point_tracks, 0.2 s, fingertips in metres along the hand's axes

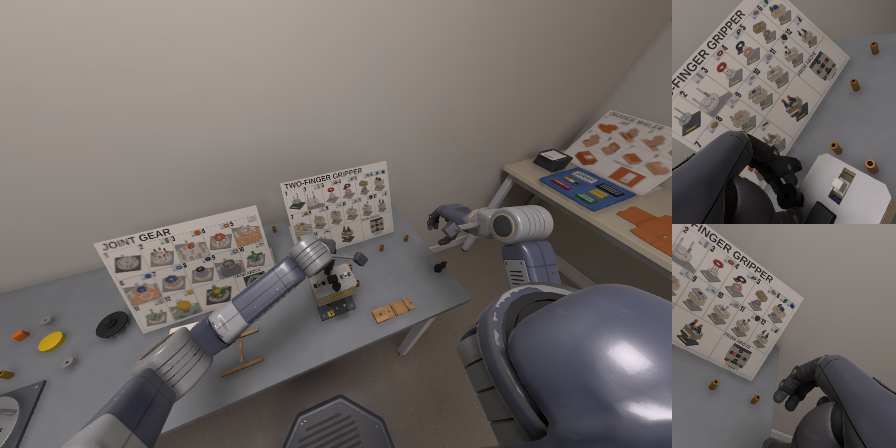R 287 27 632, -4 56 82, -17 -82 55, 35, tips 15 22 124, 24 72 126, 6 72 125, -10 40 66, -21 39 60. L -22 128 678, 1 70 72, -10 71 -69, 18, tips 15 -29 124, 24 -62 125, 6 -62 125, -10 -43 56, -22 -42 51. Base. Head -20 46. Camera 726, 0 -70 -72
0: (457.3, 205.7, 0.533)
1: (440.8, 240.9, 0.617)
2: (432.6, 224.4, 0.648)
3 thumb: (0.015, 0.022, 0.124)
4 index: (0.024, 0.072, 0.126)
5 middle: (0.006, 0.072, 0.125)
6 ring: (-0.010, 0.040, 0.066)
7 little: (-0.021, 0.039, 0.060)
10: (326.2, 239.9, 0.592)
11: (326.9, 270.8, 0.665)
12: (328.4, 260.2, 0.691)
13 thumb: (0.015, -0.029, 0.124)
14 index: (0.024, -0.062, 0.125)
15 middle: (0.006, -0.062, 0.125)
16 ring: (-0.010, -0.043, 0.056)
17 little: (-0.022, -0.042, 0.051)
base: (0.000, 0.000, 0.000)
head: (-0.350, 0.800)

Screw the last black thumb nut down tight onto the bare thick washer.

0: (457.4, 205.8, 0.533)
1: (440.9, 241.0, 0.617)
2: (432.6, 224.4, 0.647)
3 thumb: (0.015, 0.022, 0.125)
7 little: (-0.021, 0.040, 0.059)
10: (326.2, 240.1, 0.593)
11: (325.9, 268.6, 0.671)
12: (329.8, 263.0, 0.685)
13 thumb: (0.016, -0.041, 0.121)
14 index: (0.023, -0.054, 0.123)
15 middle: (0.006, -0.058, 0.123)
16 ring: (-0.010, -0.042, 0.056)
17 little: (-0.021, -0.042, 0.051)
